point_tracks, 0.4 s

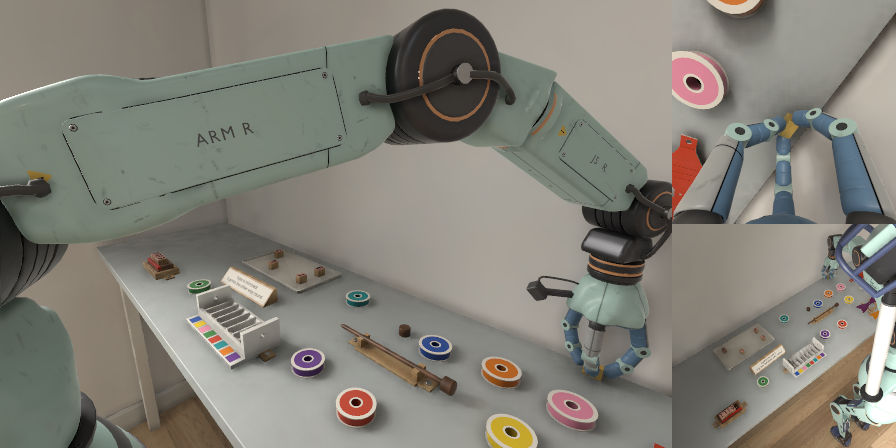R 394 216 508, 4 96 28, 76 -21 62, 15, tips 0 -6 145, 18 9 146, -18 9 146. Base. Camera 372, -2 -97 -26
0: (607.6, 293.9, 0.475)
1: (589.4, 370.2, 0.497)
2: (595.8, 359.4, 0.519)
3: (0.000, -0.006, 0.145)
4: (0.018, 0.009, 0.146)
5: (-0.018, 0.009, 0.146)
base: (0.000, 0.000, 0.000)

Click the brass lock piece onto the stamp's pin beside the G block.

0: (570.0, 261.8, 0.481)
1: (556.8, 336.5, 0.508)
2: (561.0, 330.9, 0.521)
3: (0.000, -0.001, 0.143)
4: (0.010, 0.005, 0.143)
5: (-0.009, 0.005, 0.143)
